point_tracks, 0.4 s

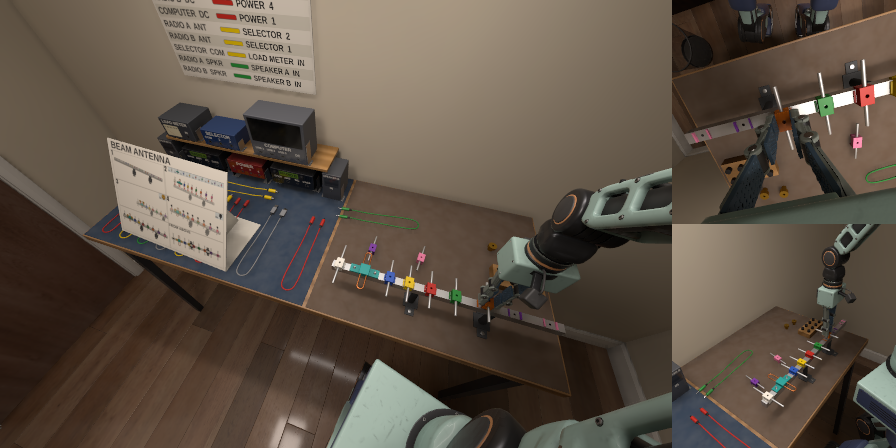R 349 167 557, 0 62 78, -95 -24 20, 19. Head 33 52. Camera 675, 0 -62 -78
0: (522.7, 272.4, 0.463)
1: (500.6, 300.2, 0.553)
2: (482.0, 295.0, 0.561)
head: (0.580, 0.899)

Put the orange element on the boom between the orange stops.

0: (519.2, 275.2, 0.473)
1: (496.2, 301.5, 0.564)
2: (481.6, 297.5, 0.570)
head: (0.577, 0.899)
